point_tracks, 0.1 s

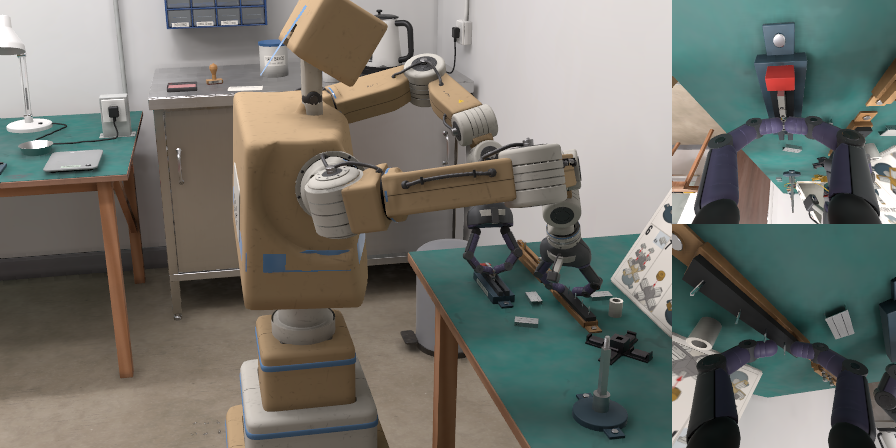R 446 132 1642, 24 72 65, -85 -17 49, 13, tips 0 -15 130, 0 15 131. L 314 102 1707, 5 100 -7, 99 -4 13, 0, tips 0 8 129, 0 -8 130. Base. Camera 729, -2 -94 -35
0: (564.0, 248.1, 1.563)
1: (576.5, 293.9, 1.634)
2: (559.4, 290.3, 1.650)
3: (0.000, -0.015, 0.130)
4: (0.000, 0.015, 0.131)
10: (488.8, 214.4, 1.716)
11: (497.4, 274.2, 1.709)
12: (487.7, 274.7, 1.706)
13: (0.000, 0.008, 0.129)
14: (0.000, -0.008, 0.130)
base: (0.000, 0.000, 0.000)

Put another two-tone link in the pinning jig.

0: (563.9, 248.2, 1.564)
1: (576.5, 294.0, 1.634)
2: (559.2, 290.4, 1.650)
3: (0.000, -0.016, 0.131)
4: (0.000, 0.015, 0.130)
10: (488.1, 215.5, 1.719)
11: (496.8, 275.1, 1.712)
12: (487.1, 275.6, 1.710)
13: (0.000, -0.002, 0.122)
14: (0.000, 0.009, 0.118)
